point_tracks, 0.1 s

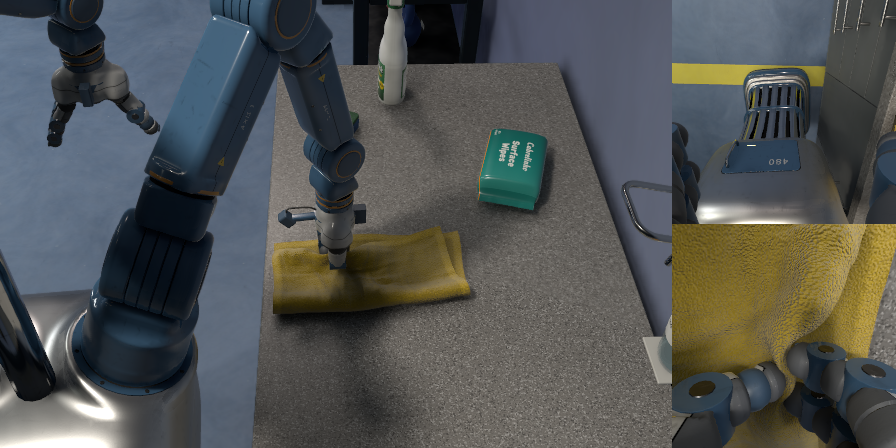R -1 47 1360, 1 71 71, -9 -71 70, 0, tips 0 -11 112, 16 11 114, -15 11 114. L -357 -150 1247, 1 71 71, 100 -7 6, 115, tips 0 72 116, 15 -71 117, -15 -71 117. Camera 1036, -1 -71 -71
0: (333.7, 198.8, 1.275)
1: (334.7, 255.5, 1.353)
2: (333.5, 246.8, 1.367)
3: (0.000, -0.011, 0.112)
4: (0.016, 0.011, 0.114)
5: (-0.015, 0.011, 0.114)
10: (83.2, 58.3, 1.162)
11: (145.5, 122.0, 1.251)
12: (56.2, 127.9, 1.243)
13: (0.000, 0.072, 0.116)
14: (0.015, -0.071, 0.117)
15: (-0.015, -0.071, 0.117)

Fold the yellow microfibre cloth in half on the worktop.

0: (332.6, 186.8, 1.279)
1: (334.3, 247.4, 1.350)
2: (333.1, 239.3, 1.365)
3: (0.000, -0.009, 0.110)
4: (0.016, 0.010, 0.113)
5: (-0.015, 0.009, 0.113)
10: (83.1, 58.3, 1.162)
11: (145.5, 122.0, 1.251)
12: (56.1, 128.0, 1.243)
